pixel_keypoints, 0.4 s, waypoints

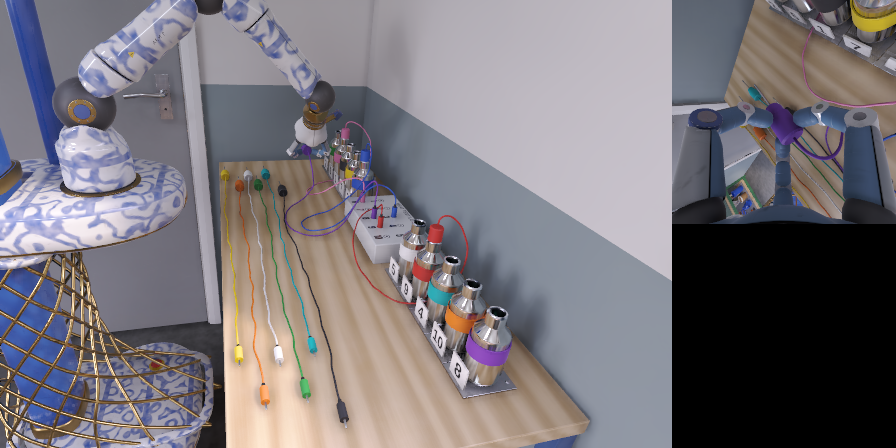R -88 -215 1248, -20 36 91, 14 93 -33, 26, tips 0 -22 131, 19 9 131, -19 9 131. Base. Camera 559, 6 -88 -47

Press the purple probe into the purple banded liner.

R493351374483382384485398387t500503498i491497495m509498495 B500500500
